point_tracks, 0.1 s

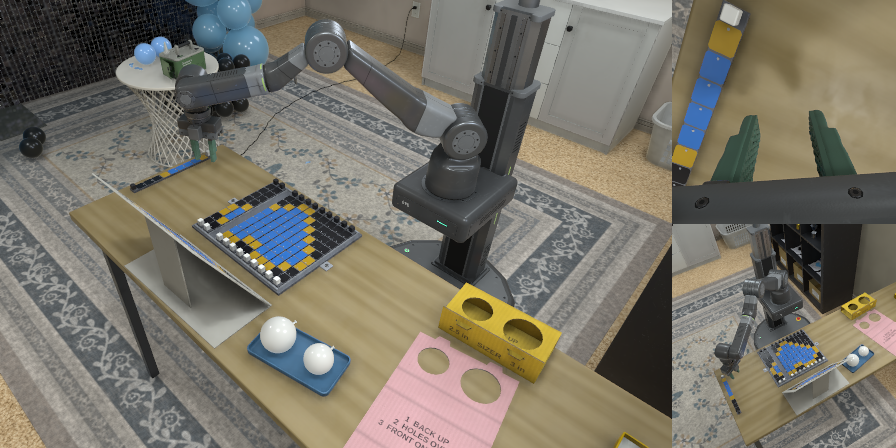R -376 -196 1443, -2 77 64, 98 15 -15, 38. Base. Camera 841, 2 -77 -64
0: (197.9, 117.5, 1.366)
1: (195.1, 153.8, 1.448)
2: (214.0, 156.4, 1.439)
base: (0.000, 0.000, 0.000)

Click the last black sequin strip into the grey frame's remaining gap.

0: (194.6, 114.7, 1.378)
1: (192.5, 149.9, 1.463)
2: (209.6, 154.3, 1.447)
